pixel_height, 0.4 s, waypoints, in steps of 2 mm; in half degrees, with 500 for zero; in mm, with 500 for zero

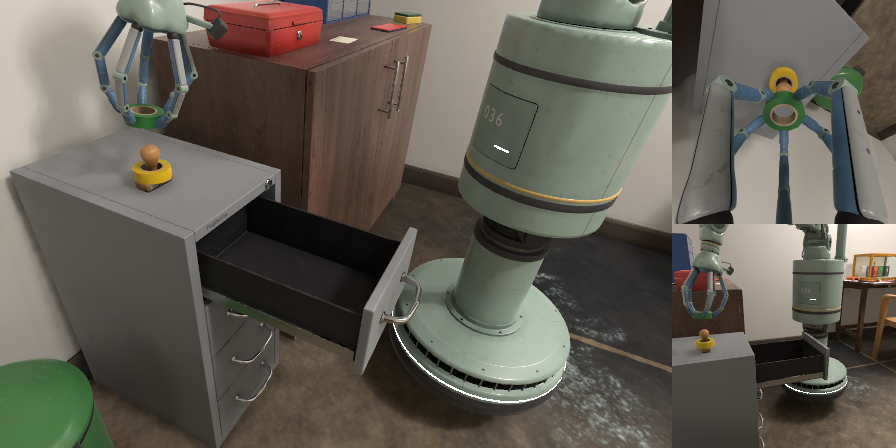R -293 241 646, -26 97 -3, -70 -21 -68, 55, tips 0 -34 190, 33 -11 190, 20 27 190, -20 27 190, -33 -11 190. Camera 994, 5 56 83, 100 -8 0

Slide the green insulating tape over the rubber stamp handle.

R148138354500500500486t500514496i479507494m487482494r513482494l521507494
